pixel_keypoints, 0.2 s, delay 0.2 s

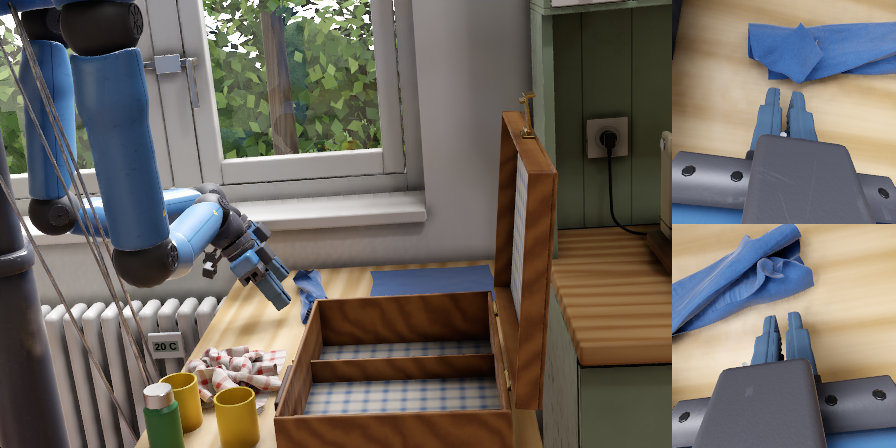R -107 152 1709, 61 78 17, -11 29 -95, 10. L -119 109 1879, 68 72 14, -11 29 -95, 10. Base. Camera 659, -10 -95 -28

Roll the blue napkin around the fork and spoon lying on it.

R421514497455584501452594498 L421485492450557494453549498 B500500500
